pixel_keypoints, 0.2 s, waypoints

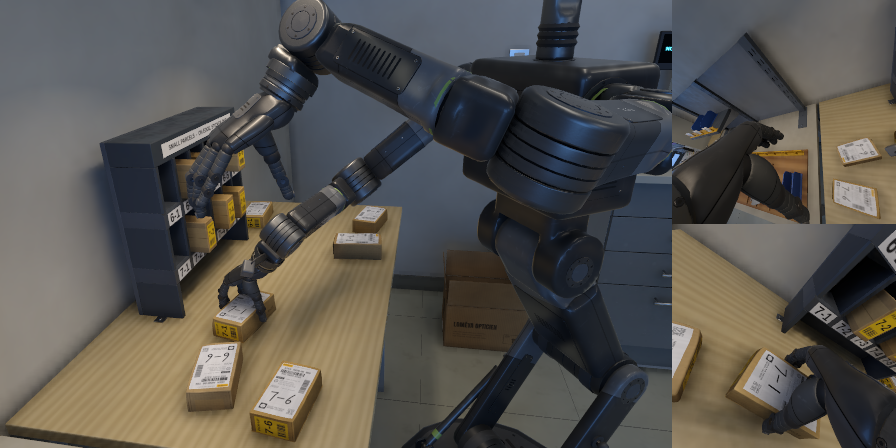R -203 194 1030, 3 92 40, -91 -14 38, 78, tips 15 1 126, 24 94 125, 6 94 125, -10 41 64, -21 39 57. L -121 -36 620, 3 92 40, 94 -16 30, 96, tips 15 12 123, 21 -106 124, 4 -106 125, -13 -107 122, -28 -104 102. Base. Camera 1412, -3 -92 -40

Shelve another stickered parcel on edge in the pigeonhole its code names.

R403553498424630502393620495t500515501i499486501m500489500r500500498l501500498 L398323500 B500500500
